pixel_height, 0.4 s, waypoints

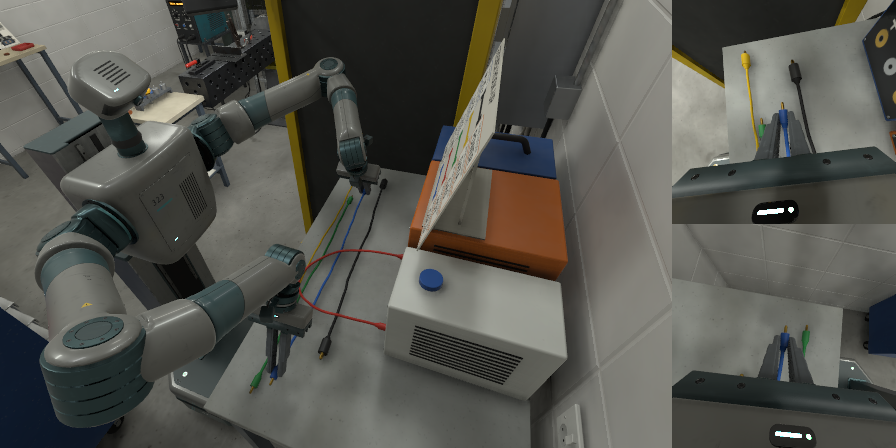R -177 761 313, -16 89 -43, -94 -1 34, 14. L 58 760 924, 17 89 43, 93 1 -37, 14. Base. Camera 820, -4 71 71, 100 6 0

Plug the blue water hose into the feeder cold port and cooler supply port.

R253325156511459512486 L344170157499541516486
